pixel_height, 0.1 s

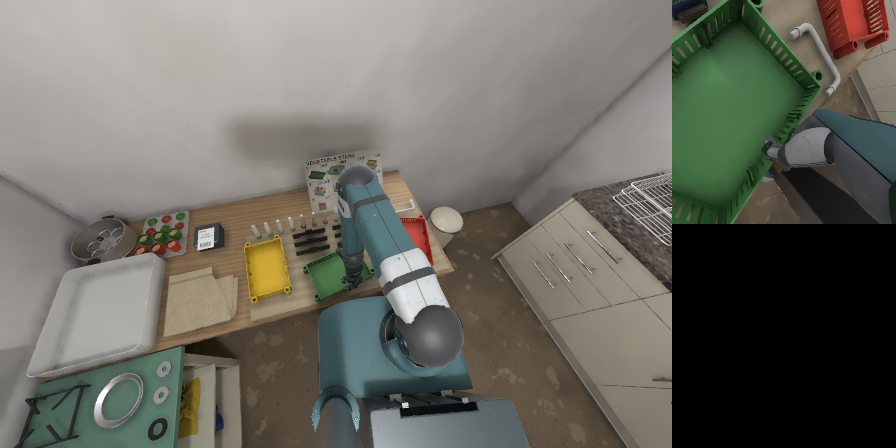R 41 1013 309, -51 78 -35, 79 59 16, 0, tips 42 53 114, 23 44 65, 5 41 114. Base. Head -4 58. Camera 1080, 0 84 54, 100 0 0

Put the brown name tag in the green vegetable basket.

R345287067497501499500t500500500i499499497m500503499 B500500500
